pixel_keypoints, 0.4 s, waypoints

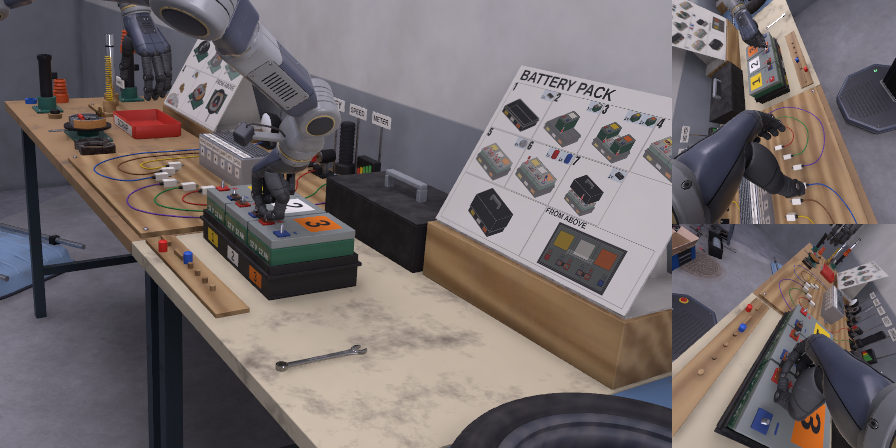R -112 -7 1325, -6 95 32, -49 -30 81, 0, tips 17 35 106, 19 55 108, 6 44 64, -10 42 57, -22 41 51. L -409 -288 1641, -24 84 48, -68 -50 54, 85, tips 15 3 124, 21 -97 125, 4 -97 125, -12 -98 122, -27 -94 107. Base. Camera 534, 6 -94 -32

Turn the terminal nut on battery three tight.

R434389497430496497433491499t501504498i501494497m500500500r500501499l500500499 L309207500287274501317307499t500500499i500500500m500500500r500500500l499497499 B500500500
